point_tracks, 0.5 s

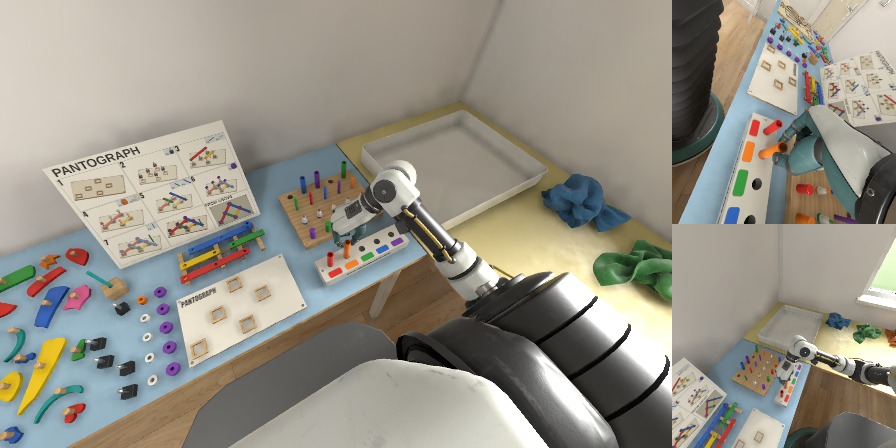R 28 49 689, -1 57 82, -97 19 -14, 5, tips 15 31 125, 16 59 126, 7 44 66, -10 42 59, -22 41 54. Base. Head -29 54. Camera 702, 1 -57 -82
0: (348.2, 214.2, 0.591)
1: (350.4, 240.8, 0.691)
2: (341.1, 242.7, 0.688)
3: (0.015, 0.031, 0.125)
4: (0.016, 0.059, 0.126)
5: (0.007, 0.044, 0.066)
6: (-0.010, 0.042, 0.059)
7: (-0.022, 0.041, 0.054)
base: (0.000, 0.000, 0.000)
head: (-0.503, 0.934)

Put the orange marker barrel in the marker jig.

0: (347.2, 219.1, 0.610)
1: (348.9, 244.8, 0.709)
2: (341.8, 246.3, 0.706)
3: (0.015, 0.035, 0.124)
4: (0.016, 0.055, 0.125)
7: (-0.021, 0.041, 0.054)
head: (-0.503, 0.932)
